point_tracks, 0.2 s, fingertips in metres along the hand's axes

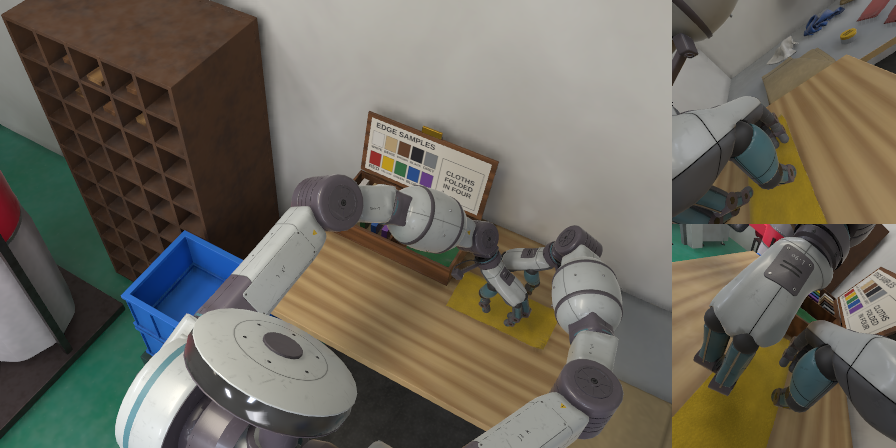R 475 168 1770, 2 64 77, -86 -38 35, 42, tips 21 27 153, 30 89 155, 6 90 155. L 424 233 1719, -2 64 77, -86 -41 32, 42, tips 21 -27 153, 30 -89 155, 6 -89 154. Base. Camera 1524, -1 -64 -77
0: (520.0, 258.6, 1.678)
1: (522.6, 290.3, 1.759)
2: (500.6, 280.7, 1.781)
3 thumb: (0.021, 0.027, 0.153)
4 index: (0.030, 0.089, 0.155)
5 middle: (0.006, 0.090, 0.155)
10: (507.3, 286.3, 1.626)
11: (486.2, 306.8, 1.729)
12: (508.4, 317.4, 1.709)
13 thumb: (0.021, -0.027, 0.153)
14 index: (0.030, -0.089, 0.155)
15 middle: (0.006, -0.089, 0.154)
base: (0.000, 0.000, 0.000)

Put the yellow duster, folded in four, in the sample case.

0: (519.5, 259.9, 1.682)
1: (522.1, 291.4, 1.763)
2: (500.2, 281.8, 1.784)
3 thumb: (0.022, 0.027, 0.153)
5 middle: (0.006, 0.089, 0.155)
10: (507.6, 287.4, 1.630)
11: (486.5, 307.6, 1.733)
12: (508.7, 318.4, 1.713)
14 index: (0.030, -0.090, 0.155)
